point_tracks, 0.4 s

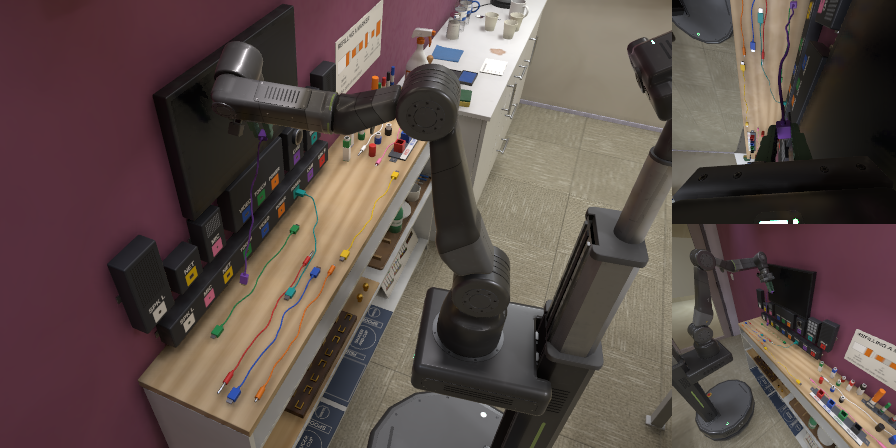R -164 -207 1234, 8 39 92, -99 -11 13, 19. Base. Camera 1113, 0 -74 -67
0: (250.4, 99.4, 1.123)
1: (270.4, 132.0, 1.231)
2: (253.8, 130.4, 1.236)
base: (0.000, 0.000, 0.000)

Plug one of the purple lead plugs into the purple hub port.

0: (250.4, 99.4, 1.124)
1: (266.3, 131.7, 1.233)
2: (257.7, 130.9, 1.236)
